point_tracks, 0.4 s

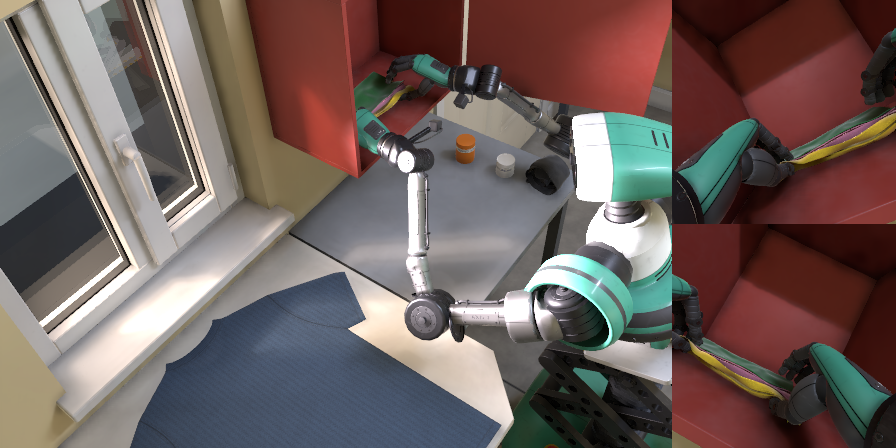R 147 -329 1705, -66 32 68, -62 -75 -25, 36, tips 15 21 125, 21 72 125, 4 72 125, -13 73 121, -28 75 109. L 36 -222 1633, -40 0 91, 60 75 27, 1, tips 14 -37 126, 20 -53 126, 4 -53 126, -12 -47 121, -28 -49 109. Base. Camera 2169, -9 -67 -73
0: (433.7, 62.9, 1.624)
1: (403.0, 95.7, 1.712)
2: (389.1, 77.2, 1.698)
3: (0.015, 0.021, 0.125)
4: (0.021, 0.072, 0.125)
5: (0.004, 0.072, 0.125)
6: (-0.013, 0.073, 0.121)
7: (-0.028, 0.075, 0.109)
10: (374.3, 120.1, 1.523)
11: (353.3, 130.4, 1.636)
12: (347.9, 123.2, 1.630)
13: (0.014, -0.037, 0.126)
14: (0.020, -0.053, 0.126)
15: (0.004, -0.053, 0.126)
16: (-0.012, -0.047, 0.121)
17: (-0.028, -0.049, 0.109)
base: (0.000, 0.000, 0.000)

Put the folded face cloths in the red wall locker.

0: (441.6, 65.2, 1.613)
1: (410.4, 98.1, 1.702)
2: (396.3, 78.9, 1.688)
4: (0.021, 0.074, 0.125)
5: (0.004, 0.073, 0.125)
10: (374.3, 120.1, 1.523)
11: (353.2, 130.3, 1.636)
12: (348.1, 123.4, 1.630)
13: (0.017, -0.056, 0.119)
14: (0.020, -0.042, 0.122)
15: (0.004, -0.047, 0.123)
16: (-0.012, -0.046, 0.121)
